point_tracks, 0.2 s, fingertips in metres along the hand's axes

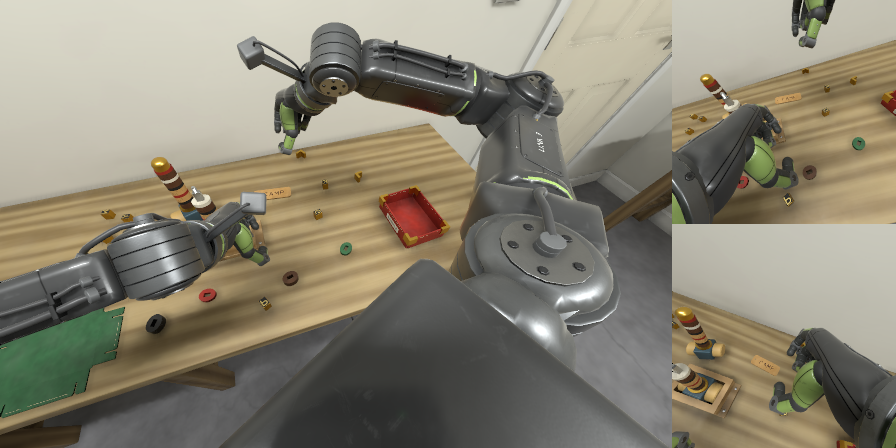R -116 -167 512, -37 64 67, -28 -77 58, 29, tips 16 17 107, 16 78 108, 6 43 74, -10 40 66, -21 39 60. L -137 30 466, 35 41 84, 42 74 -53, 26, tips 16 -18 106, 16 -75 107, 6 -44 75, -10 -40 67, -21 -39 60. Base. Head -41 53. Camera 548, 0 -59 -80
0: (293.6, 81.5, 0.432)
1: (280.4, 148.5, 0.498)
2: (276.7, 134.7, 0.526)
3 thumb: (0.016, 0.017, 0.107)
4 index: (0.016, 0.078, 0.108)
5 middle: (0.006, 0.043, 0.074)
6 ring: (-0.010, 0.040, 0.066)
7 little: (-0.021, 0.039, 0.060)
10: (212.2, 209.7, 0.365)
11: (264.6, 249.0, 0.454)
12: (258.1, 229.9, 0.479)
13 thumb: (0.016, -0.018, 0.106)
14 index: (0.016, -0.075, 0.107)
15 middle: (0.006, -0.044, 0.075)
16 ring: (-0.010, -0.040, 0.067)
17 little: (-0.021, -0.039, 0.060)
base: (0.000, 0.000, 0.000)
head: (-0.724, 0.931)

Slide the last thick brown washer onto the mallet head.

0: (293.5, 81.3, 0.431)
1: (280.3, 148.3, 0.498)
2: (276.6, 134.5, 0.526)
4 index: (0.016, 0.079, 0.107)
6 ring: (-0.010, 0.041, 0.066)
10: (235.1, 232.3, 0.397)
11: (279.9, 264.3, 0.487)
12: (272.6, 245.9, 0.511)
